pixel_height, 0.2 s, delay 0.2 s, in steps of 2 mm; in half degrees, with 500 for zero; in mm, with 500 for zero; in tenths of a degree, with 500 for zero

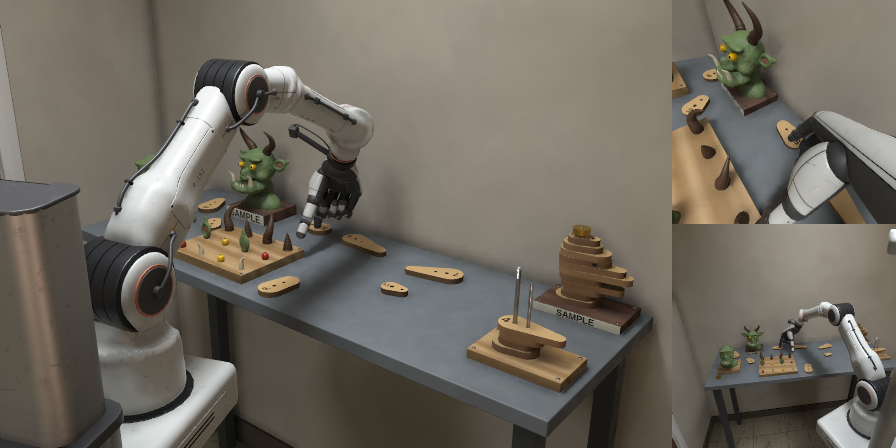R -66 608 1634, -38 91 -15, 19 23 95, 101, tips 22 -15 175, 21 152 175, 9 62 105, -14 57 93, -30 55 84. Base. Camera 1513, 0 35 94, 100 1 0

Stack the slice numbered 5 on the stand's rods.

R310229452499500500498t500500500i500496501m500500499r500500500l500500500 B500500500
